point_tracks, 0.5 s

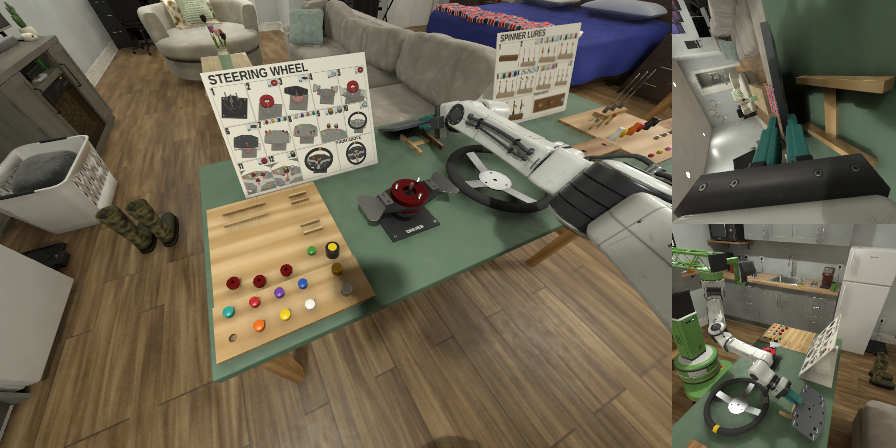R 299 -343 755, -34 -34 88, 18 89 42, 13. Base. Camera 442, 0 -63 -78
0: (452.1, 119.0, 0.650)
1: (423.5, 116.0, 0.749)
2: (423.7, 126.6, 0.762)
base: (0.000, 0.000, 0.000)

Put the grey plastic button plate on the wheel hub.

0: (456.5, 116.7, 0.635)
1: (426.8, 115.9, 0.736)
2: (426.8, 122.5, 0.745)
